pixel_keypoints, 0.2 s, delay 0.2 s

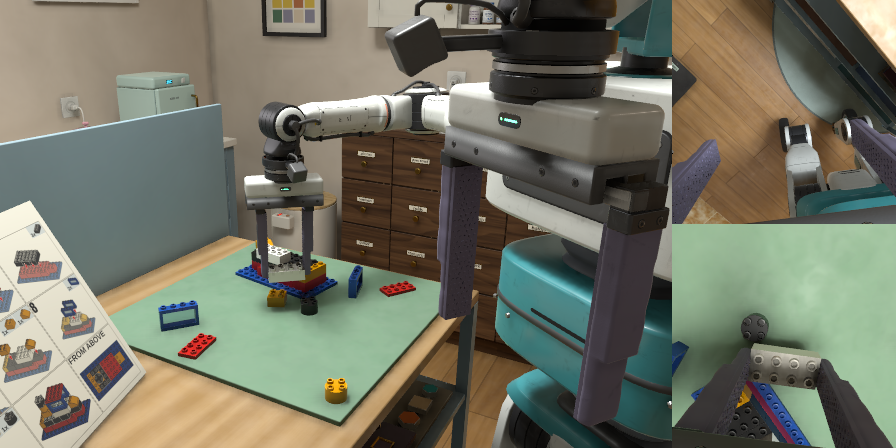R -89 78 1073, 0 95 32, -98 6 -20, 62. L 121 80 407, 0 94 33, -42 -30 86, 128. Base. Camera 1354, 0 -94 -33

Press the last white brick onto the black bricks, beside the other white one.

R447437554468529543429528563 L697417500 B500500500
